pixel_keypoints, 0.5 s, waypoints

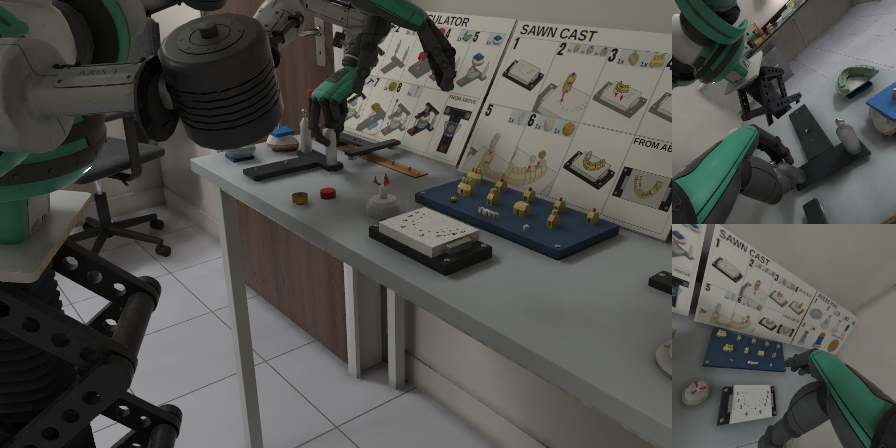R 88 -193 918, 4 92 39, 100 -7 5, 96, tips 15 -12 123, 21 106 124, 4 106 125, -13 107 122, -28 104 102. L -12 -169 1315, 4 92 38, 83 -24 50, 11, tips 19 -33 124, 24 -58 125, 6 -61 125, -10 -43 56, -22 -41 51. Base. Camera 428, -5 -92 -39

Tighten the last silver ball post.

R562151500t500500500 L490278500498369496488371504t491476490i498509497m500512494r500501500l501501501 B500500500
